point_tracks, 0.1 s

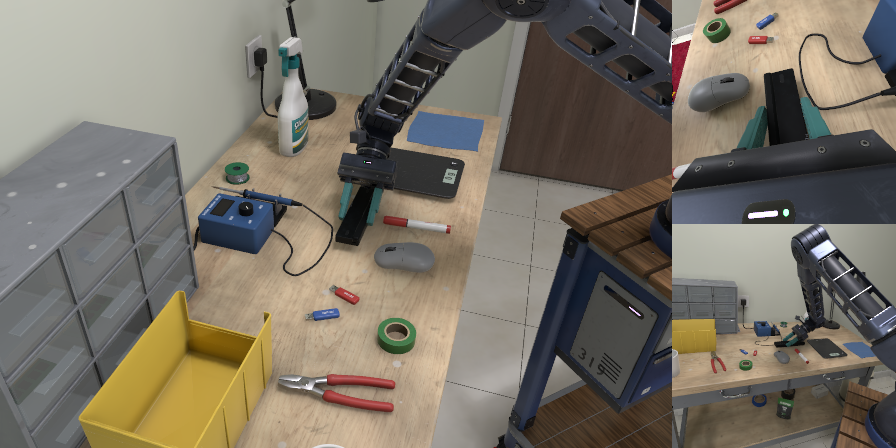R 41 -15 1199, -24 94 -25, -96 -19 22, 46. Camera 737, 2 -80 -60
0: (369.6, 160.0, 1.230)
1: (372.0, 218.4, 1.192)
2: (339.6, 212.2, 1.207)

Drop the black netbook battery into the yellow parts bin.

0: (365.8, 142.4, 1.184)
1: (365.7, 202.1, 1.148)
2: (337.2, 196.8, 1.160)
